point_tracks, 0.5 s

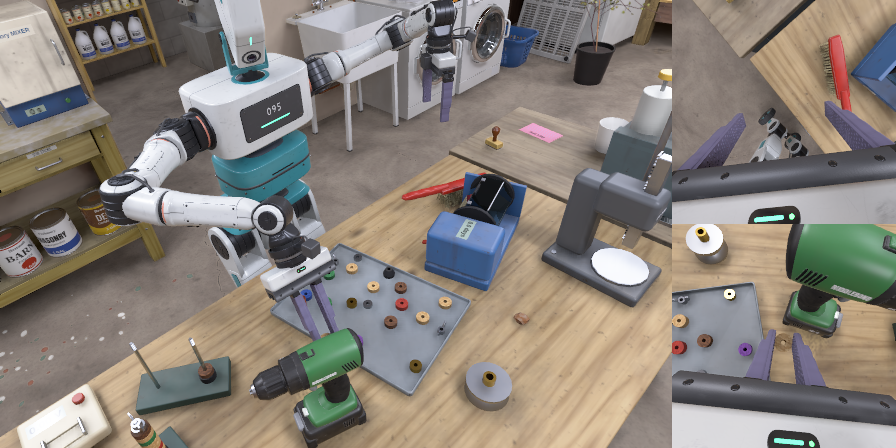R -18 217 865, 36 90 23, -81 43 -40, 27. L 291 -342 1316, 9 77 64, 20 61 -76, 128. Base. Camera 832, -9 -77 -64
0: (301.7, 281.5, 0.838)
1: (335.4, 329.5, 0.875)
2: (315.5, 342.4, 0.856)
10: (436.6, 65.6, 1.239)
11: (444.1, 117.1, 1.259)
12: (425.2, 96.2, 1.372)
base: (0.000, 0.000, 0.000)

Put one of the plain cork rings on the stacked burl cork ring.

0: (238.9, 274.1, 0.804)
1: (270.9, 328.9, 0.835)
2: (248.4, 338.2, 0.824)
10: (436.6, 65.7, 1.239)
11: (444.1, 117.1, 1.259)
12: (425.2, 96.2, 1.372)
